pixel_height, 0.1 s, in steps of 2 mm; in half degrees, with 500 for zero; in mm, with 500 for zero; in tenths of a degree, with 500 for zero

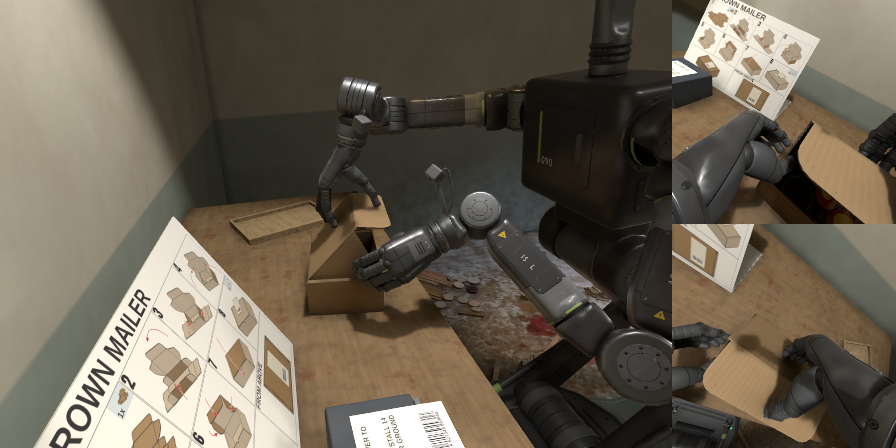R 19 307 792, 39 92 2, -92 39 -5, 81, tips 15 -2 125, 21 95 126, 4 95 126, -13 96 122, -28 96 107. L 32 371 687, -66 54 52, 62 0 79, 14, tips 16 -34 123, 21 -64 126, 4 -61 124, -12 -59 121, -27 -60 109. Base. Camera 1277, -2 39 92, 100 6 0

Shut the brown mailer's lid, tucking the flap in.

R353210485500500500499t500500500i500500500m500500500r500500500l500500500 L371260456496516496520t498513501i500494499m500492501r500489501l499489500 B500500500
